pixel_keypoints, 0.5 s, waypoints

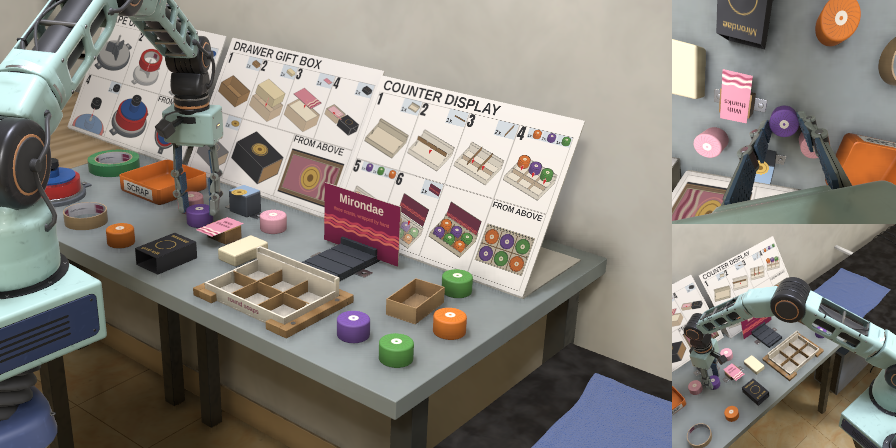R -258 -43 1836, 1 92 40, -97 -9 22, 47. Base. Camera 739, 0 -92 -40

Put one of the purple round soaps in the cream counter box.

R360336481380432482350428481 B500500500
